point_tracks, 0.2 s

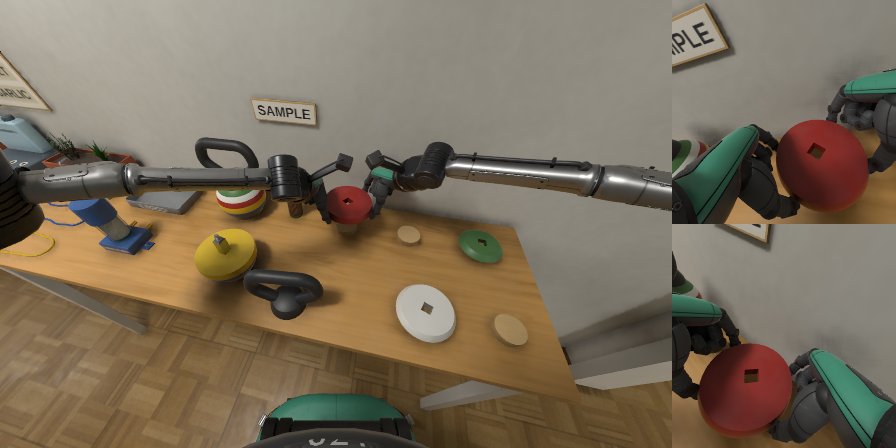R 81 -53 601, -33 66 68, -13 -74 66, 42, tips 9 8 124, 13 85 125, 6 44 64, -10 41 57, -22 41 51. L -22 -42 589, 33 59 74, 15 74 -66, 42, tips 10 -8 124, 13 -85 125, 7 -44 64, -10 -41 56, -22 -41 52. Base. Head 0 41. Camera 498, 0 -66 -75
0: (388.1, 164.5, 0.520)
1: (368.7, 211.1, 0.580)
2: (363.5, 194.9, 0.621)
3: (0.009, 0.008, 0.124)
4: (0.013, 0.085, 0.125)
5: (0.006, 0.044, 0.064)
6: (-0.010, 0.041, 0.057)
7: (-0.022, 0.041, 0.051)
10: (306.7, 171.6, 0.501)
11: (328.1, 215.5, 0.569)
12: (325.1, 198.7, 0.610)
13: (0.010, -0.008, 0.124)
14: (0.013, -0.085, 0.125)
15: (0.007, -0.044, 0.064)
16: (-0.010, -0.041, 0.056)
17: (-0.022, -0.041, 0.052)
base: (0.000, 0.000, 0.000)
head: (0.001, 0.722)

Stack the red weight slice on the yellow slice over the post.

0: (389.6, 140.2, 0.474)
1: (367.4, 191.4, 0.540)
2: (363.0, 179.0, 0.571)
3: (0.020, 0.018, 0.125)
4: (0.016, 0.077, 0.125)
5: (0.006, 0.045, 0.063)
6: (-0.010, 0.042, 0.056)
7: (-0.022, 0.042, 0.051)
10: (306.4, 147.4, 0.456)
11: (329.5, 195.9, 0.529)
12: (327.0, 183.0, 0.560)
13: (0.020, -0.018, 0.125)
14: (0.016, -0.076, 0.125)
15: (0.007, -0.045, 0.063)
16: (-0.010, -0.043, 0.056)
17: (-0.022, -0.042, 0.051)
